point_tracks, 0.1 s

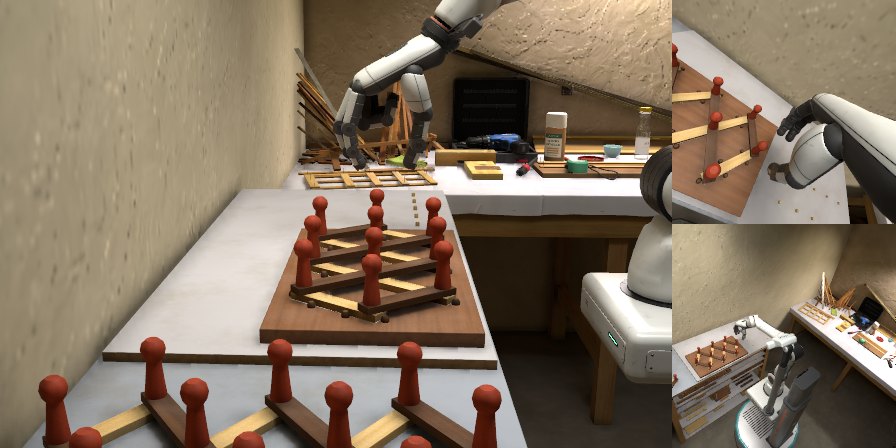R 77 -107 1248, -1 96 27, -100 -3 6, 57, tips 22 27 177, 34 106 178, 9 105 178, -14 58 91, -31 56 82. Base. Camera 363, -1 -97 -25
0: (385.6, 79.1, 1.215)
1: (408.1, 156.2, 1.246)
2: (359.4, 155.2, 1.250)
3: (0.022, 0.027, 0.177)
4: (0.034, 0.106, 0.178)
5: (0.009, 0.105, 0.178)
6: (-0.014, 0.058, 0.091)
7: (-0.031, 0.056, 0.082)
base: (0.000, 0.000, 0.000)

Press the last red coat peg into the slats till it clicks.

0: (392.3, 59.9, 1.234)
1: (415.3, 136.2, 1.263)
2: (366.8, 135.8, 1.268)
3: (0.021, 0.026, 0.177)
5: (0.009, 0.106, 0.178)
6: (-0.014, 0.057, 0.093)
7: (-0.031, 0.056, 0.084)
